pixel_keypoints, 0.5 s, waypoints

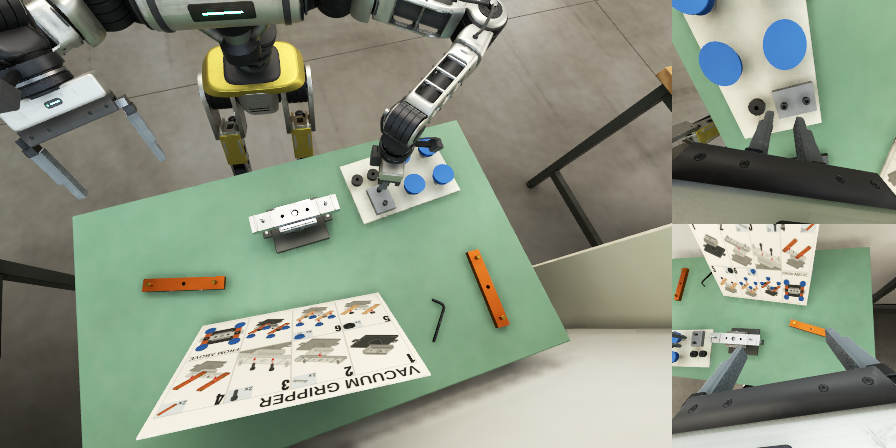R -321 -79 453, 28 73 63, -84 50 -20, 110. L 117 -112 746, -3 32 95, -12 94 -32, 29. Base. Camera 762, 4 -33 -94

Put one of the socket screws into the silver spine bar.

R214298500 L551410579542458568543432566 B500500500
